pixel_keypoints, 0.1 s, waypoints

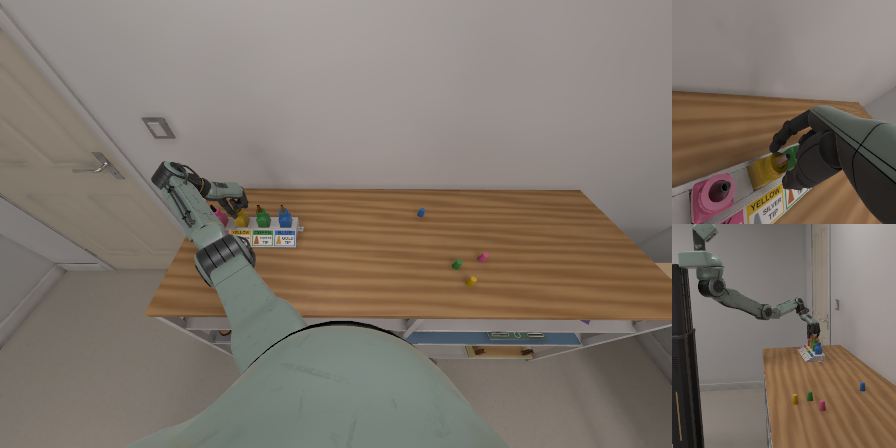R -384 -56 869, 0 64 77, 78 -48 40, 8, tips -2 37 149, 41 73 150, 9 54 84, -14 51 75. Base. Head 5 50. Camera 758, 0 -64 -77

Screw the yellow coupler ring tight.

R389441500398478502403475497t505507500i495493499m500500500r500500500 B500500500 E501500
